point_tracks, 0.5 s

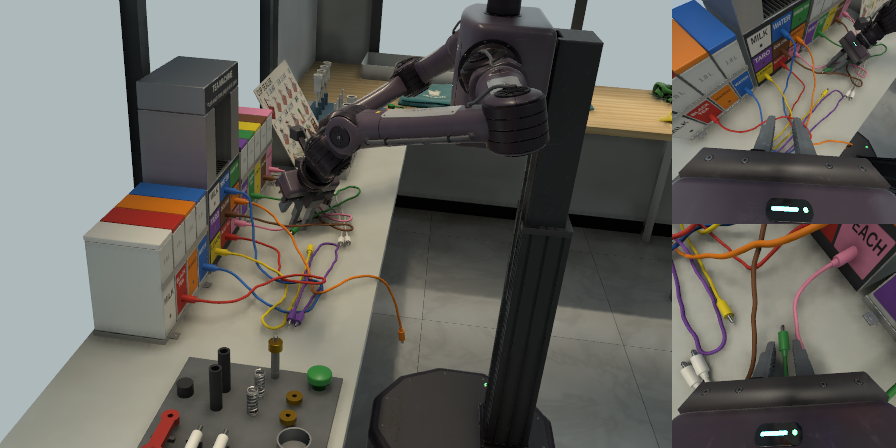R -99 0 1888, -36 93 -8, -83 -28 48, 24. L -91 -40 1462, -38 40 83, 86 -19 48, 24. Base. Camera 1620, 5 -90 -44
0: (314.0, 180.9, 1.897)
1: (304.3, 225.4, 1.878)
2: (290.9, 220.8, 1.899)
10: (311.2, 176.4, 1.362)
11: (299.9, 201.5, 1.473)
12: (280.6, 205.3, 1.451)
base: (0.000, 0.000, 0.000)

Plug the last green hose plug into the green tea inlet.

0: (312.2, 183.6, 1.894)
1: (298.8, 227.0, 1.880)
2: (292.7, 224.8, 1.890)
10: (311.2, 176.4, 1.362)
11: (299.9, 201.5, 1.473)
12: (280.7, 205.3, 1.451)
